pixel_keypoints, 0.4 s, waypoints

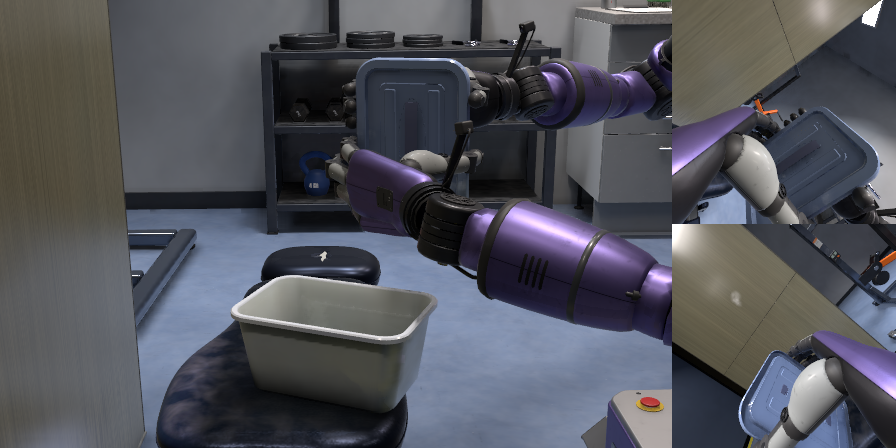R 132 -217 1501, -35 27 -90, -93 -8 34, 168, tips 27 -28 210, 37 195 212, 7 194 214, -22 194 208, -49 181 180. L 131 -124 1526, 37 -30 88, 93 10 -36, 168, tips 27 31 209, 37 -192 212, 7 -191 214, -22 -191 209, -49 -186 177. Camera 1031, -2 -96 -28

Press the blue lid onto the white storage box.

R594298500628314500524308500t495522504i500476508m500483504r500492502l500500500 L552419500625398501523388500t498477505i499523507m500513504r500506502l500504503
